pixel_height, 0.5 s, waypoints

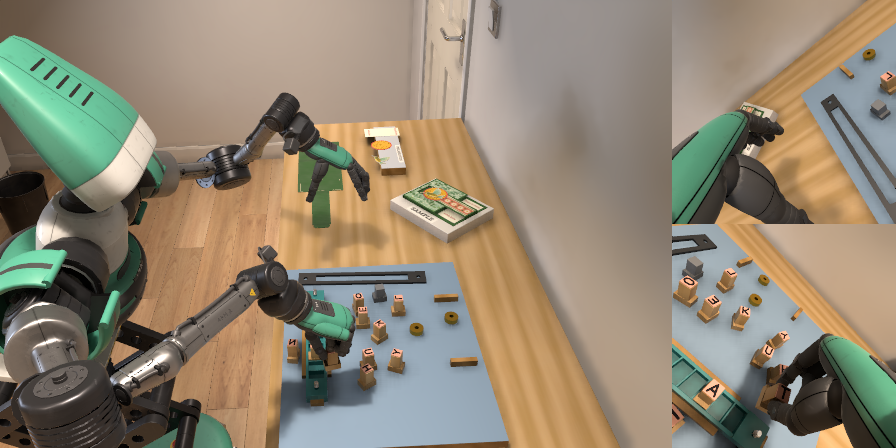R -33 793 766, 0 100 1, 98 0 22, 5, tips 15 32 125, 16 60 126, 7 44 64, -10 41 58, -21 41 52. L -20 711 1146, 0 100 0, -100 0 -4, 96, tips 15 12 123, 21 -106 124, 4 -106 125, -13 -107 122, -28 -104 102. Base. Camera 899, -2 56 83, 100 3 0

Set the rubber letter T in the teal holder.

R313354085500519501495t502512496i502488496m500501499r500502498l500500499 L336195188500500500500 B500500500
